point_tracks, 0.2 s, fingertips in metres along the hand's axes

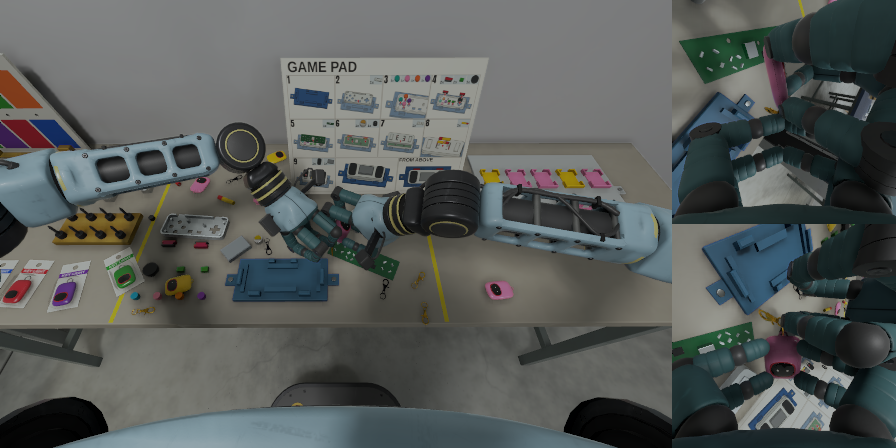R 2 8 527, -64 14 76, -64 -65 -42, 22, tips 19 -20 108, 19 19 107, -19 17 106, -19 -18 107. L -15 56 496, 57 75 33, 52 -3 -85, 0, tips 19 6 109, 19 -6 108, -19 -6 108, -19 5 108. Base. Head 0 56. Camera 1320, 0 -56 -83
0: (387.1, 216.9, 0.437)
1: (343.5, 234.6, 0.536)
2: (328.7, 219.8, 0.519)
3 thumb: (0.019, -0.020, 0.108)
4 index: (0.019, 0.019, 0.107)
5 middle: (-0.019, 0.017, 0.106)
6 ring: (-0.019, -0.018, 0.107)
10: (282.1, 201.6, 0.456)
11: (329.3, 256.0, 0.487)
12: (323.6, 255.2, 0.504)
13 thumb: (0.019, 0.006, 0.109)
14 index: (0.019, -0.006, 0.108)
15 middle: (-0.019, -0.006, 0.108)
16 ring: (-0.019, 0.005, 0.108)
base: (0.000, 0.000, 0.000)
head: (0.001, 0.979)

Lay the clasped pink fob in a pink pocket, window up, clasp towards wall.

0: (386.8, 217.2, 0.436)
1: (340.7, 232.4, 0.533)
2: (331.1, 222.8, 0.521)
3 thumb: (0.019, -0.012, 0.103)
4 index: (0.019, 0.003, 0.093)
5 middle: (-0.019, 0.005, 0.098)
6 ring: (-0.019, -0.004, 0.096)
10: (284.6, 198.0, 0.458)
11: (330.6, 253.6, 0.487)
12: (324.5, 253.3, 0.503)
13 thumb: (0.019, 0.002, 0.105)
14 index: (0.019, 0.001, 0.104)
15 middle: (-0.019, 0.000, 0.104)
16 ring: (-0.019, -0.002, 0.103)
head: (-0.001, 0.977)
